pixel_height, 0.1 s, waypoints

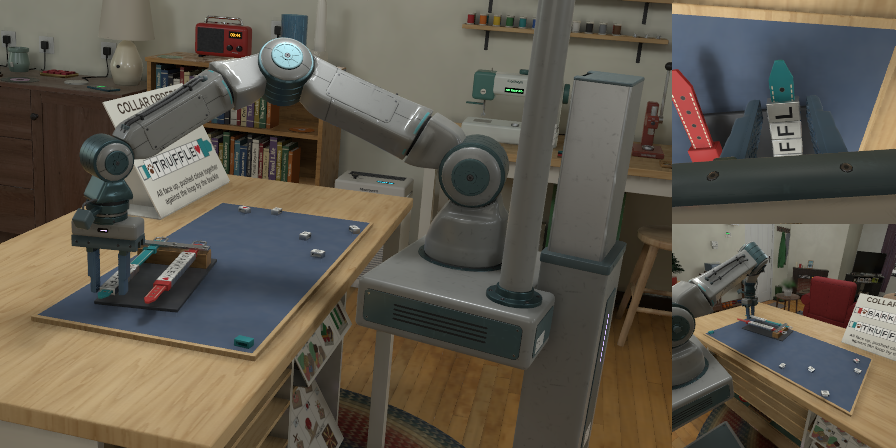R -353 545 1400, 0 100 1, -99 0 12, 38. Camera 601, 2 28 96, 100 -6 0

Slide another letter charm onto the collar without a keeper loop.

R113251113500500500500
